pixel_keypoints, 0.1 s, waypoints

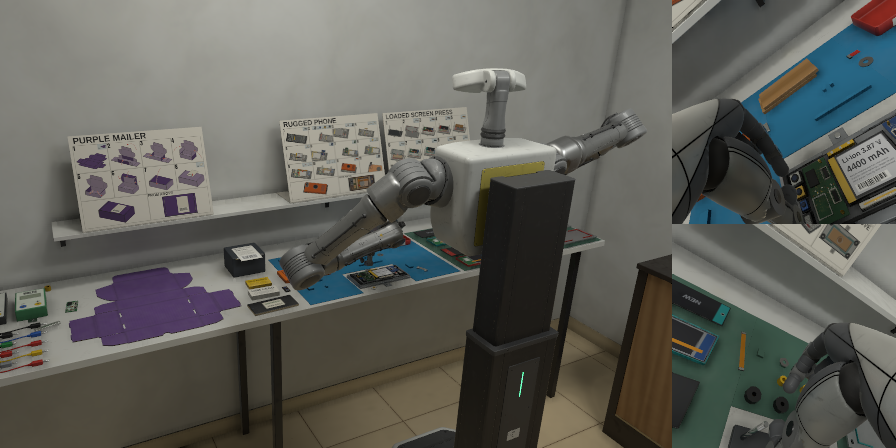R 645 -46 2248, -2 93 36, -22 -35 91, 17, tips 16 28 122, 18 74 123, 7 47 81, -10 43 72. L 96 135 1980, -2 94 35, 53 31 -79, 3, tips 17 -37 122, 19 -65 124, 7 -47 80, -11 -44 71. Base. Camera 896, 2 -93 -35

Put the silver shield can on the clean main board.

R667437500665482502662480498t500500500i500499500m500500500r500500500 L515500519517551517512546521t499506500i499495500m500500500r500500500 B500500500
